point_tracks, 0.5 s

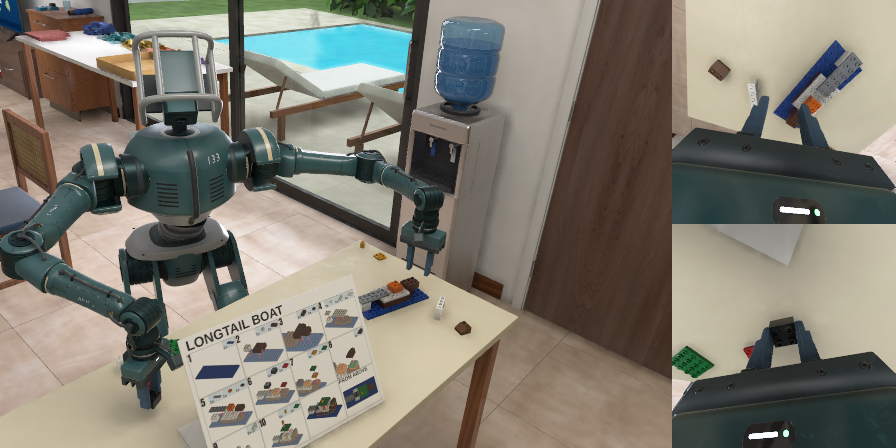R -395 368 1234, -6 89 45, -27 42 -86, 30. L 223 119 1566, -6 88 47, -84 -29 45, 41. Base. Camera 967, 6 -89 -46
0: (144.4, 351.0, 1.179)
1: (156.1, 387.6, 1.255)
2: (143.1, 403.7, 1.212)
10: (423.3, 227.9, 1.510)
11: (407.3, 263.2, 1.580)
12: (427.9, 270.6, 1.552)
base: (0.000, 0.000, 0.000)

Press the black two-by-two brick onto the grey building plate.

0: (125.3, 308.7, 1.219)
1: (135.4, 348.9, 1.288)
2: (127.0, 357.9, 1.260)
10: (423.2, 227.8, 1.510)
11: (407.2, 263.1, 1.580)
12: (427.8, 270.5, 1.552)
